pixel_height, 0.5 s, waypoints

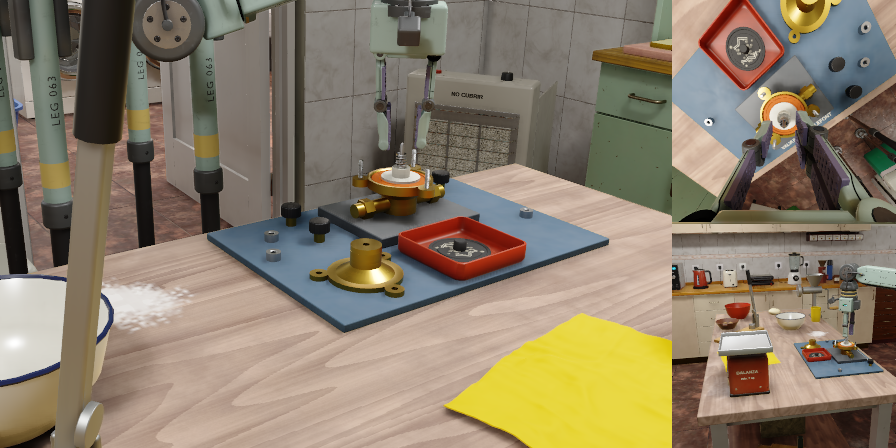R 84 251 952, 0 100 0, -100 0 8, 29. Camera 371, 1 36 93, 100 -2 0

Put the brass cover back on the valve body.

R396122139500500500515
